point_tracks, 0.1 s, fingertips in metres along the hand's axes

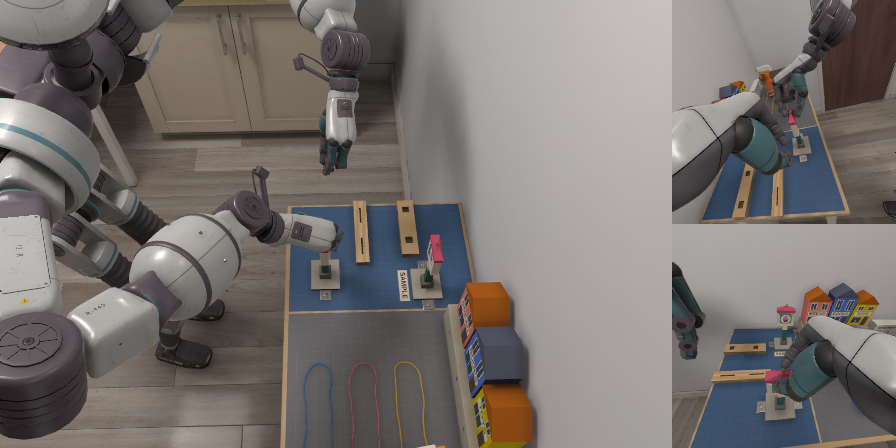R -29 26 1203, 16 13 98, 95 26 -19, 9, tips 22 37 153, 23 79 155, 9 54 85. L -22 -141 1247, -23 67 71, -25 -74 62, 4, tips 21 -41 153, 24 -76 155, 9 -54 93. Base. Camera 1220, 0 -55 -84
0: (311.0, 228.4, 1.085)
1: (315.7, 232.9, 1.206)
2: (328.1, 236.4, 1.200)
3 thumb: (0.022, 0.037, 0.153)
4 index: (0.023, 0.079, 0.155)
5 middle: (0.009, 0.054, 0.085)
10: (337.6, 120.5, 1.162)
11: (324.3, 158.8, 1.255)
12: (326.8, 165.6, 1.240)
13 thumb: (0.021, -0.041, 0.153)
14 index: (0.024, -0.076, 0.155)
15 middle: (0.009, -0.054, 0.093)
base: (0.000, 0.000, 0.000)

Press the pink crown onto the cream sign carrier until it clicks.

0: (310.6, 228.0, 1.083)
1: (315.5, 232.5, 1.203)
2: (327.7, 236.0, 1.198)
5 middle: (0.009, 0.054, 0.089)
10: (337.5, 120.5, 1.163)
11: (324.2, 158.7, 1.255)
12: (326.7, 165.7, 1.240)
13 thumb: (0.022, -0.041, 0.153)
14 index: (0.023, -0.075, 0.155)
